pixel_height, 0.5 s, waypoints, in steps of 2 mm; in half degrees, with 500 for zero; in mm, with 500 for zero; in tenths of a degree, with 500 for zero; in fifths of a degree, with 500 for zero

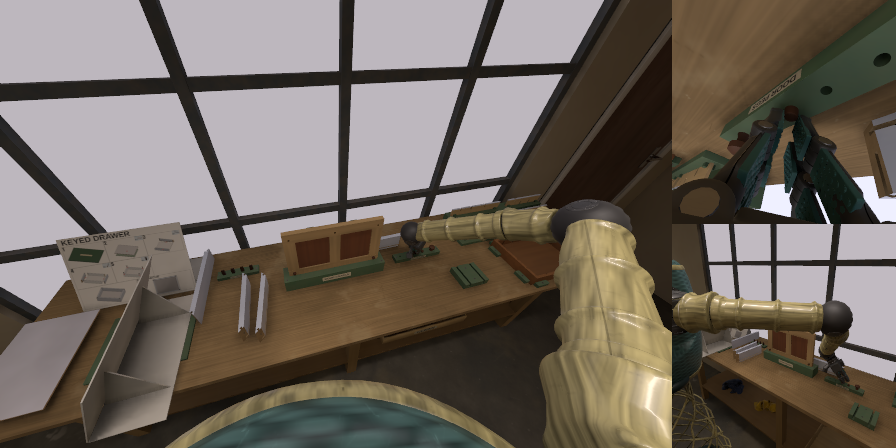R 396 805 750, 40 82 40, -70 -1 72, 13. Base. Head -5 41. Camera 1679, 0 66 76, 100 0 0

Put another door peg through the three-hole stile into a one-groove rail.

R418220522507523526487 B500500500 E499500
